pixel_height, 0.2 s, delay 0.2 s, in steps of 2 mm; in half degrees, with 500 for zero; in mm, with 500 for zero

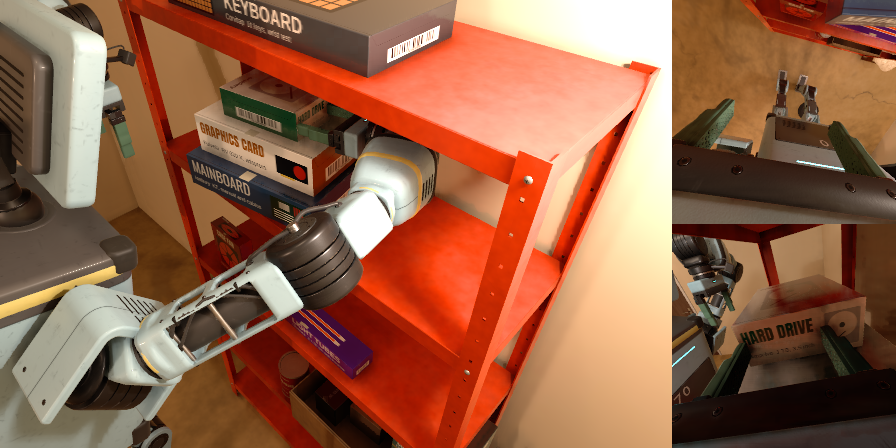R -36 443 799, -82 7 57, 57 0 82, 82. L -438 485 804, 0 100 0, 71 0 -70, 110. Camera 1822, -1 66 75, 100 1 0

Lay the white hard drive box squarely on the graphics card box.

R333126689500500500528 L112138668
